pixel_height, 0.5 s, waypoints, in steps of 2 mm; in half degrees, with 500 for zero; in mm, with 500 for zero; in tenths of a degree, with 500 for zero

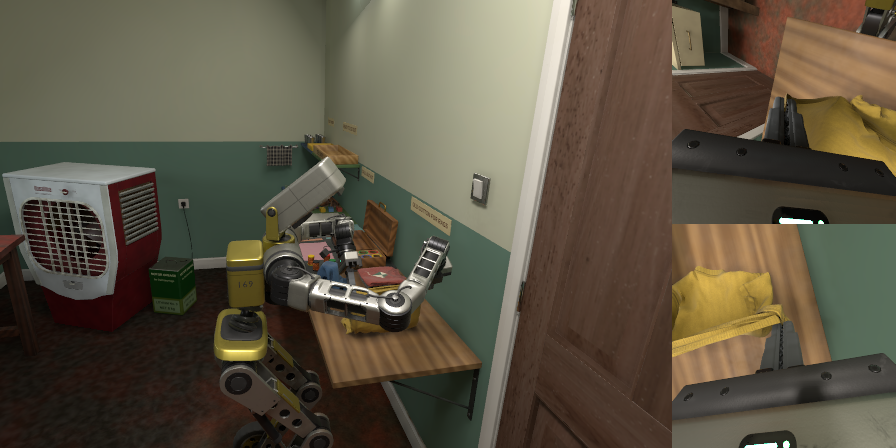R 335 618 1259, 8 86 51, 97 -18 16, 2. L 70 624 1212, 16 77 -62, -19 64 75, 3. Base. Camera 1570, 1 31 95, 100 -3 0

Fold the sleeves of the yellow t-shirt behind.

R435307448485500504498 L355314446511501502498 B500500500
